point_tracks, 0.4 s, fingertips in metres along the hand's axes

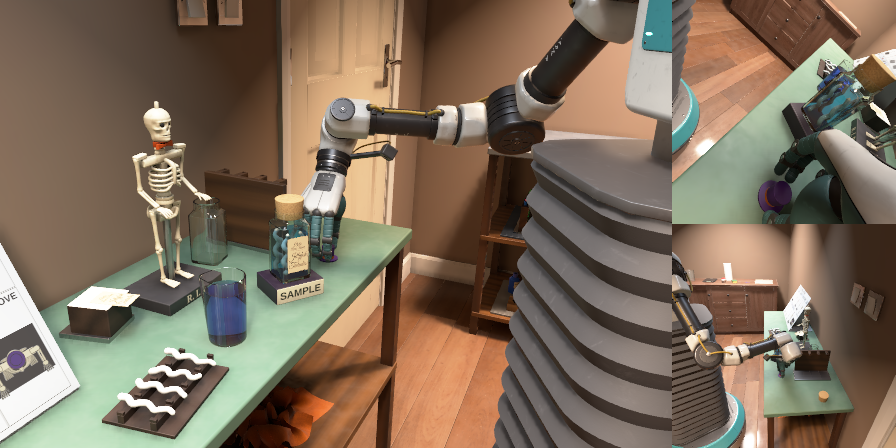R -14 44 1053, -2 94 34, -31 32 -89, 37, tips 15 21 125, 24 73 126, 6 72 125, -10 40 66, -21 39 60. Base. Camera 427, 2 -94 -34
0: (328.1, 184.2, 1.012)
1: (332.1, 241.5, 1.079)
2: (322.1, 252.6, 1.028)
3 thumb: (0.015, 0.021, 0.125)
4 index: (0.024, 0.073, 0.126)
5 middle: (0.006, 0.072, 0.125)
6 ring: (-0.010, 0.040, 0.066)
7 little: (-0.021, 0.039, 0.060)
base: (0.000, 0.000, 0.000)

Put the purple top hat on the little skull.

0: (328.1, 184.1, 1.012)
1: (331.1, 242.4, 1.073)
2: (323.2, 251.2, 1.033)
3 thumb: (0.015, 0.027, 0.125)
4 index: (0.024, 0.067, 0.126)
5 middle: (0.006, 0.067, 0.125)
6 ring: (-0.010, 0.040, 0.065)
7 little: (-0.021, 0.039, 0.059)
